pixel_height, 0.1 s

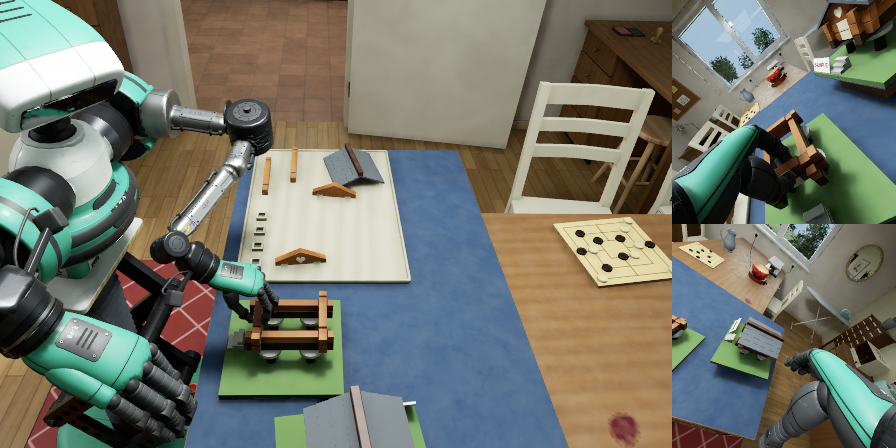R -204 514 309, 0 100 0, 99 0 -13, 96, tips 15 -12 123, 21 106 124, 4 106 125, -13 107 122, -28 104 102. L -133 802 665, 21 98 0, -98 21 -3, 12, tips 15 -34 124, 23 -60 125, 6 -61 125, -10 -43 56, -22 -42 51. Base. Camera 915, 2 64 76, 100 -3 0

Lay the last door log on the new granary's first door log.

R133398400 L256317109500500500488t502484495i499507498m500506498r500500500l501500500 B500500500
